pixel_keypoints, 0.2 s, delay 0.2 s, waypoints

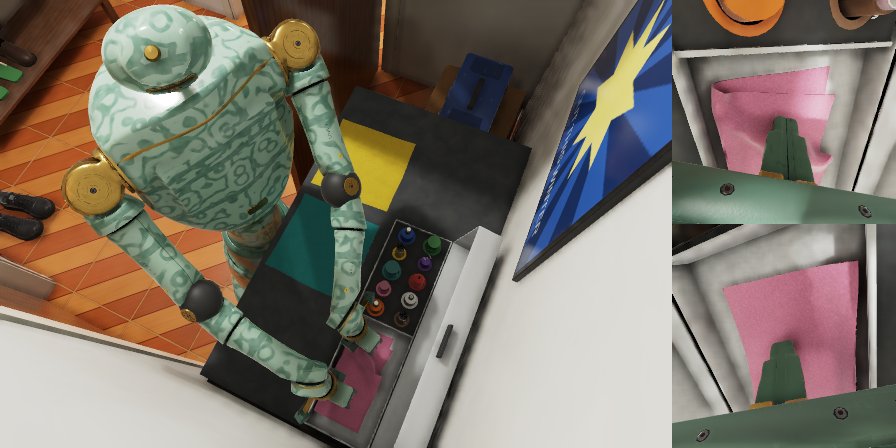R 25 438 1190, 40 48 78, -81 -21 55, 0. L 83 318 1230, 30 53 79, 72 43 -55, 0. Base. Camera 1299, -5 -36 -93

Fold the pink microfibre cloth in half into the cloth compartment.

R489739507513758504505752508 L518656509534685506526675509 B500500500
